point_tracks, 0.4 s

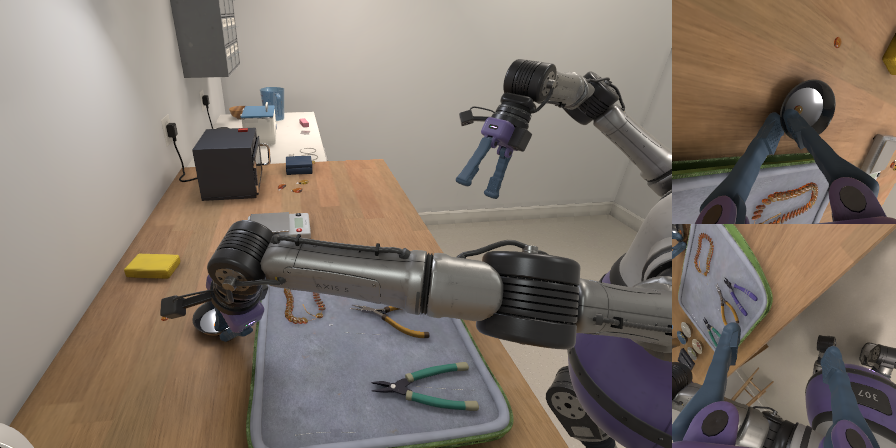R 279 -75 757, -37 91 19, 72 16 68, 100. L -175 167 627, -31 60 74, -58 -73 35, 3. Camera 465, -1 -88 -48
0: (506.4, 125.7, 0.735)
1: (463.1, 177.3, 0.716)
2: (492.0, 191.1, 0.798)
10: (235.0, 291.2, 0.538)
11: (222.7, 320.8, 0.631)
12: (229.6, 332.4, 0.623)

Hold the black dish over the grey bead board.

0: (506.0, 126.0, 0.735)
1: (462.7, 177.7, 0.716)
2: (491.6, 191.4, 0.798)
10: (240.7, 265.5, 0.522)
11: (229.4, 299.9, 0.615)
12: (235.2, 310.3, 0.607)
